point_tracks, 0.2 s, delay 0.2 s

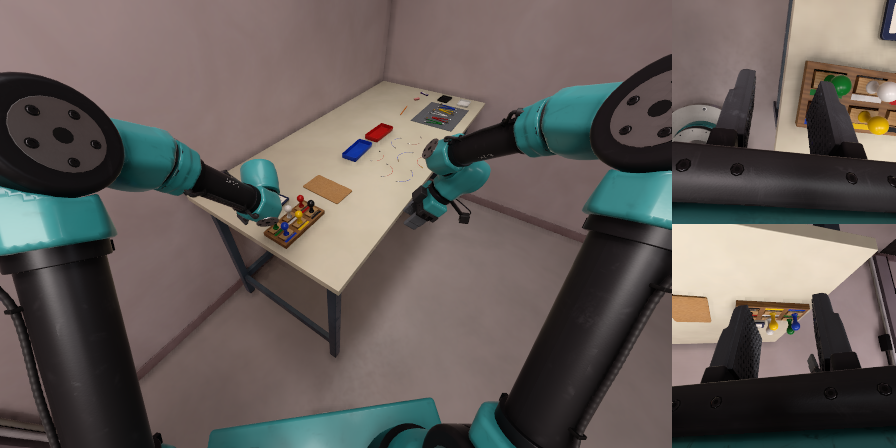R 215 -20 746, -48 55 68, -15 71 -69, 43. L -256 -32 780, -40 38 83, 60 -58 55, 43. Camera 703, 0 -70 -72
0: (442.3, 189.3, 0.665)
1: (409.8, 208.7, 0.768)
2: (410.8, 224.0, 0.725)
10: (254.8, 193.1, 0.680)
11: (257.1, 206.6, 0.797)
12: (240.5, 218.4, 0.762)

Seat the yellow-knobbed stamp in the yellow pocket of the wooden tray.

done
